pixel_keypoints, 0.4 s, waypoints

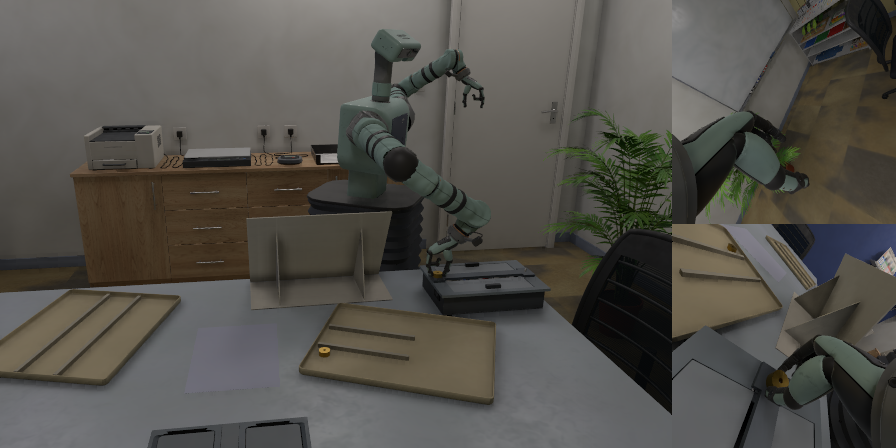R 298 144 1650, 0 95 31, -100 -2 8, 12, tips 13 21 104, 13 55 105, 6 37 60. L 555 -480 2272, 0 95 31, -92 -12 37, 34, tips 12 -7 105, 12 -72 105, 5 -37 62. Base. Camera 742, 0 -95 -31

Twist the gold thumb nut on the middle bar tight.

R602514500602573497597569504t500508498i501489497m500500497 L638276500630321499640322501t500501500i500499500m500500500 B500500500
